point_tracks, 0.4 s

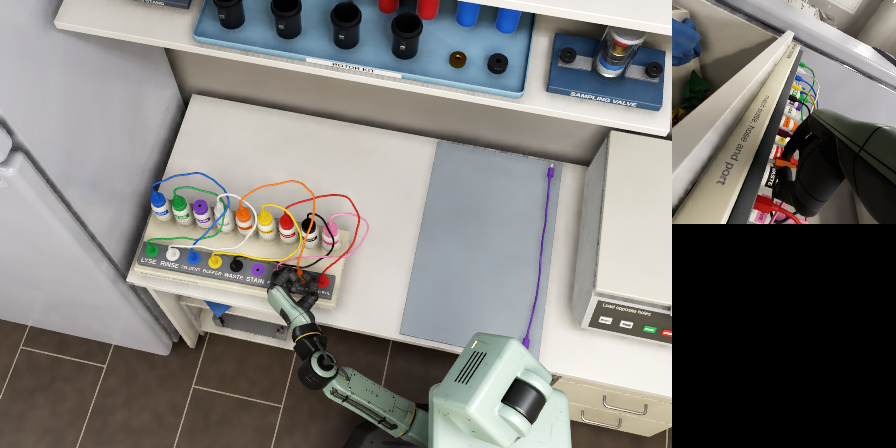R -84 106 1806, 32 -76 56, -93 -37 3, 0, tips 19 40 129, 25 65 130, 8 54 76, -13 51 67. Base. Camera 2530, -2 -41 -91
0: (281.2, 310.0, 1.739)
1: (303.5, 269.4, 1.806)
2: (295.6, 266.3, 1.806)
3: (0.019, 0.040, 0.129)
4: (0.025, 0.065, 0.130)
5: (0.008, 0.054, 0.076)
6: (-0.013, 0.051, 0.067)
base: (0.000, 0.000, 0.000)

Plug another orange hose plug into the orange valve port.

0: (281.3, 309.7, 1.737)
1: (303.5, 269.0, 1.803)
2: (295.6, 265.9, 1.804)
3: (0.026, 0.069, 0.113)
4: (0.030, 0.041, 0.112)
5: (0.008, 0.053, 0.077)
